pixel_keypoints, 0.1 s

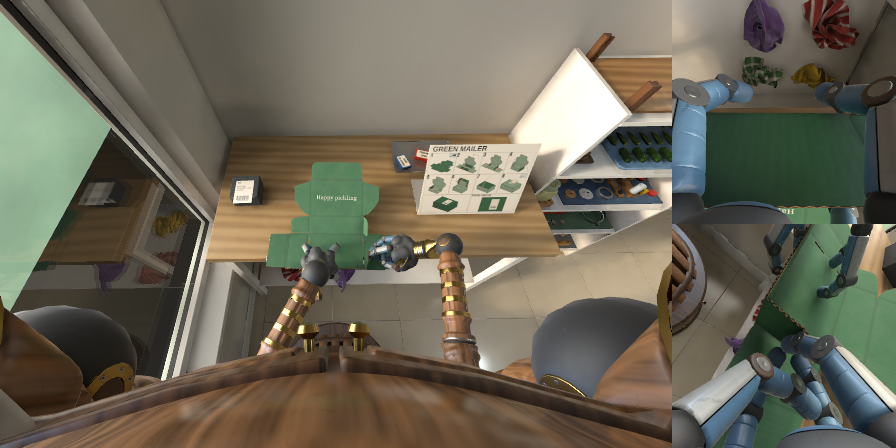R 143 125 993, -73 20 65, 12 -90 41, 0, tips 0 34 121, 10 -1 179, 1 25 180, -10 0 179. L -58 144 1040, 0 0 100, -71 70 1, 100, tips 0 59 178, 60 0 179, 0 -60 179, -60 0 179. Base. Head -1 62. Camera 1836, 0 -47 -88

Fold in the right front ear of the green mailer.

R554535500528549500528541501t500500501i500501500m499499499r500500500 L483560508475568506494541509t500500500i500500500m502505500r508502499 B500500500 E501500
